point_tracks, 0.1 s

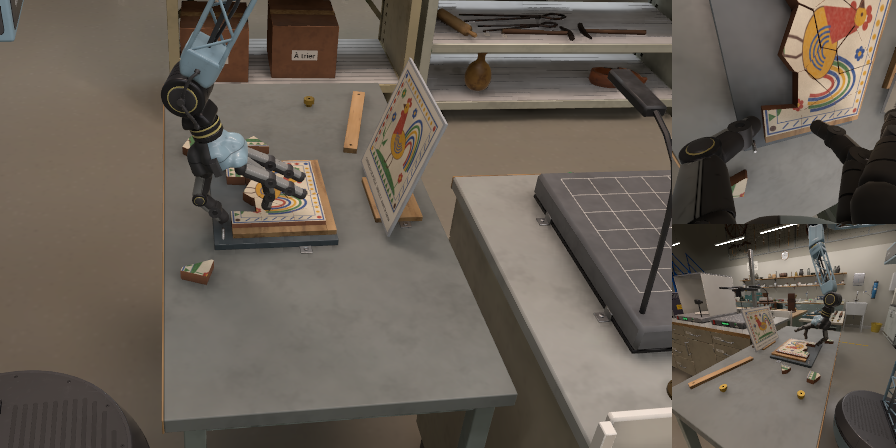R -187 -33 1666, 28 76 58, 96 -28 -10, 68, tips 0 -44 176, 30 125 156, 0 47 178, -30 125 156. Base. Camera 1013, 7 -81 -58
0: (219.0, 157.7, 1.595)
1: (220.1, 212.6, 1.670)
2: (261.9, 200.3, 1.661)
3: (0.000, -0.044, 0.176)
4: (0.030, 0.125, 0.156)
5: (0.000, 0.047, 0.178)
6: (-0.030, 0.125, 0.156)
base: (0.000, 0.000, 0.000)

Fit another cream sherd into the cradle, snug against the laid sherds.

0: (217.6, 150.7, 1.575)
1: (214.1, 206.3, 1.648)
2: (257.0, 196.6, 1.643)
3: (0.000, -0.046, 0.176)
5: (0.000, 0.044, 0.178)
6: (-0.030, 0.124, 0.157)
